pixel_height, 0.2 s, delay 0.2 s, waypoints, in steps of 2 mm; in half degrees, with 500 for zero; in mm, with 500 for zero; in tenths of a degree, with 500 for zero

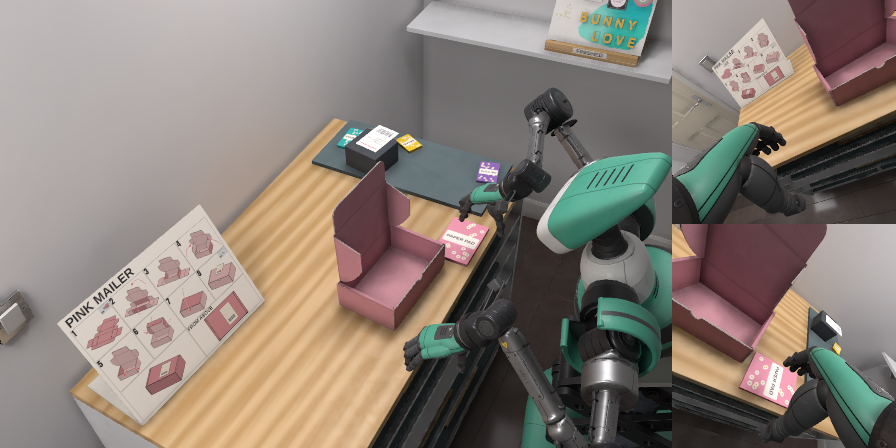R 262 1188 1220, 0 100 1, -78 -1 63, 91, tips 15 -6 124, 21 101 126, 4 99 126, -12 100 122, -27 99 105. L 108 1157 801, -1 100 0, 93 0 -37, 77, tips 15 -1 125, 21 -93 126, 4 -93 125, -12 -93 121, -28 -95 107. Base. Camera 2173, -6 69 72, 100 8 0

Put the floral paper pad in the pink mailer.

R468220481500489500505t500487495i500512494m500514496r500514496l499512493 L437360508500501500500t500500500i499501500m500501500r500500500l500500500 B499500500
